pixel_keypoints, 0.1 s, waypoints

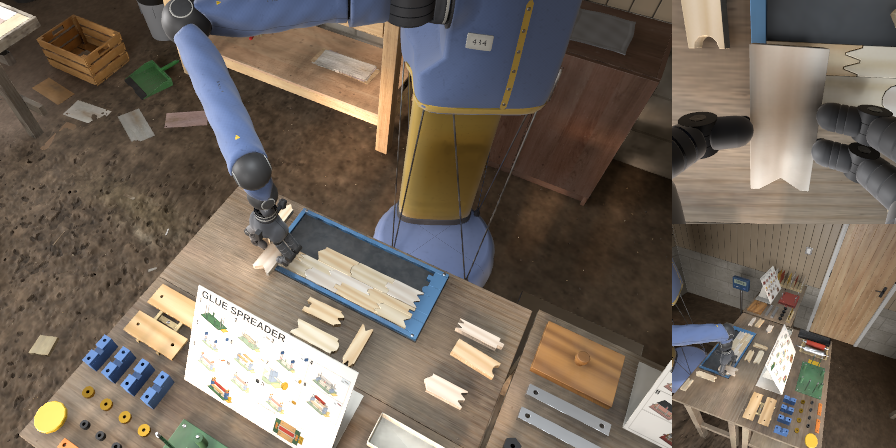R -178 80 1493, 1 58 81, 85 42 -31, 44, tips 0 -34 159, 15 33 160, -15 33 160. Base. Camera 1326, -1 -58 -81

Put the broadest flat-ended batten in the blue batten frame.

R444495510438532502455531516t500507498i500494498m500494498
